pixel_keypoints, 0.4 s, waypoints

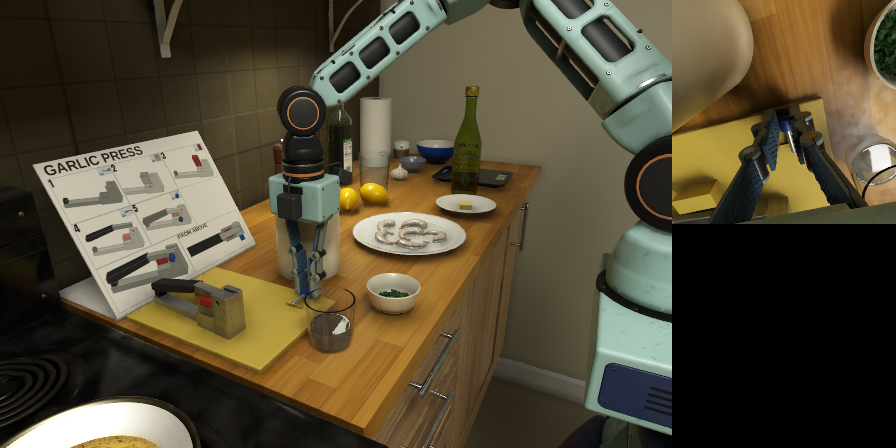R -46 97 771, 2 93 36, 86 17 -48, 15. Base. Camera 401, -2 -93 -36

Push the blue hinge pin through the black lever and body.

R455428431454533444470536455
